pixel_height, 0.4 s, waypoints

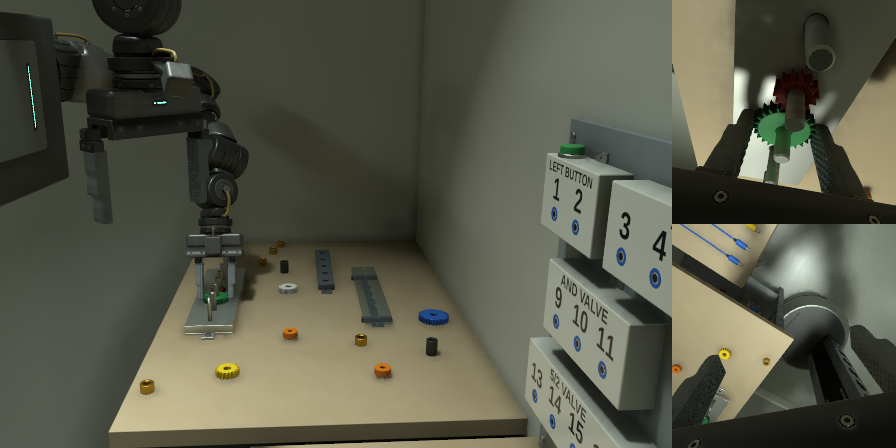R -198 160 671, 0 100 0, -64 0 -77, 110. L -243 482 1207, 3 94 -34, 100 0 6, 50. Base. Camera 517, 0 27 96, 100 0 0

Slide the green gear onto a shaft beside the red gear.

R153200356 L215293034500500500515
